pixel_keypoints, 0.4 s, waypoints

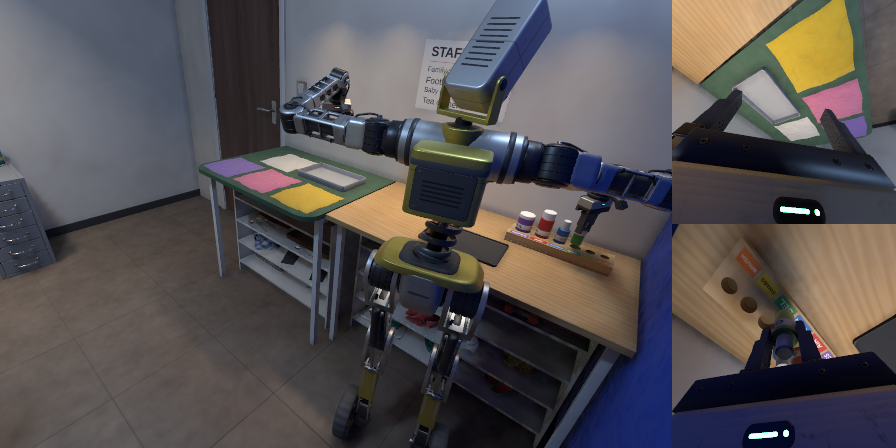R 873 18 1196, -7 88 47, -92 12 -37, 32. L -6 -393 1394, -9 69 72, -99 -2 -10, 110. Base. Camera 1451, 6 -88 -47

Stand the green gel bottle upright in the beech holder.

R758462531749506528741509532 L500315500 B500500500
